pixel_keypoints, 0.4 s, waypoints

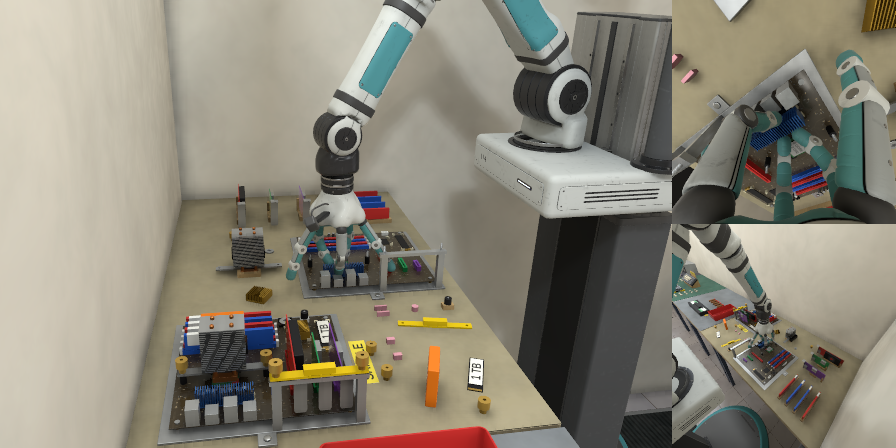R 2 75 1120, 0 92 38, -17 -38 91, 21, tips 0 -18 146, 90 -29 145, 11 15 146, -11 15 146, -97 -32 142. Base. Camera 1332, 1 -93 -38

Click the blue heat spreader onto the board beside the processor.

R500463497502560495498544499t500497500i502499499m501501501r499500500l499500500 B500500500
